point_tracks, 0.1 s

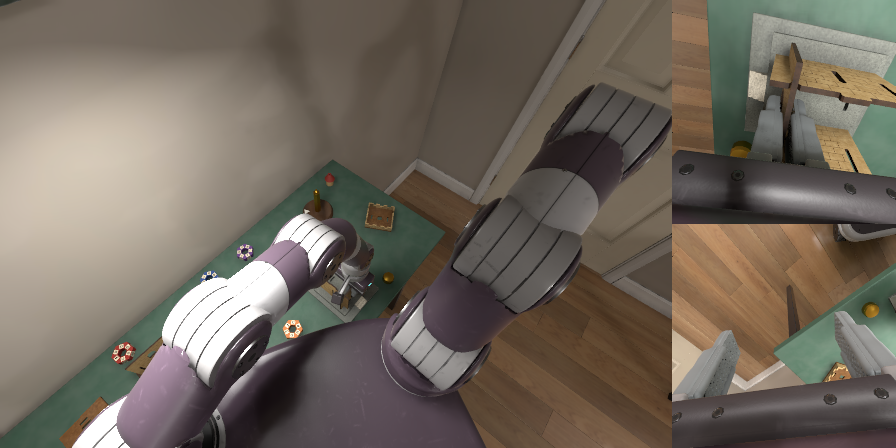R 379 67 789, 0 54 84, -94 28 -18, 94. L 48 185 921, 1 54 84, -75 -55 36, 11. Base. Camera 1751, 0 -54 -84
0: (513.2, 223.8, 0.688)
1: (510.1, 243.4, 0.799)
2: (470.2, 257.4, 0.778)
10: (353.8, 270.4, 0.820)
11: (347.8, 284.6, 0.927)
12: (356.1, 291.2, 0.916)
base: (0.000, 0.000, 0.000)

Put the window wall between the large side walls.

0: (513.1, 223.9, 0.687)
1: (510.0, 243.3, 0.799)
2: (470.1, 257.4, 0.778)
10: (354.0, 270.2, 0.820)
11: (346.3, 283.2, 0.928)
12: (357.9, 292.4, 0.913)
